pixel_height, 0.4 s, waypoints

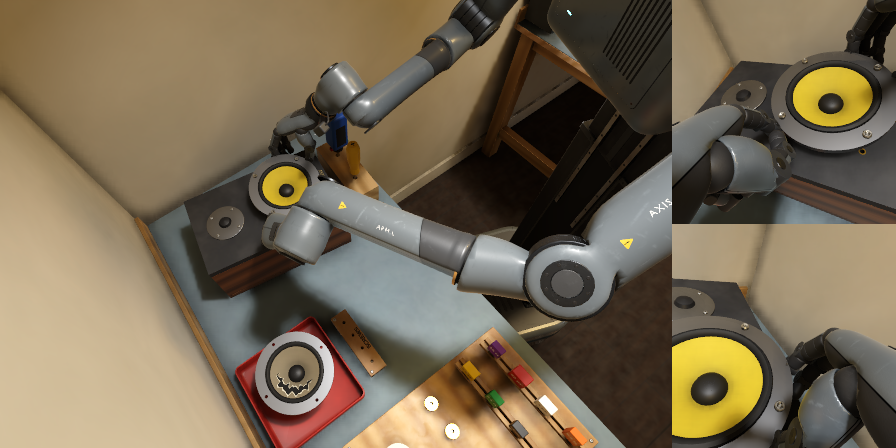R -157 746 578, -8 97 -24, -93 1 36, 42, tips 10 20 123, 27 83 125, 6 74 124, -15 72 121. L -136 747 390, 27 92 27, 91 -16 -37, 0, tips 35 -77 95, 30 -110 120, 6 -40 64, -13 -38 59. Base. Camera 928, -7 87 48, 100 9 0

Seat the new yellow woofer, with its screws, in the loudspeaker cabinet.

R295165174500498495485t507505500i499493500m500501500r500500500 L301227186494506498500t500500500i501494497m500500500r500500500
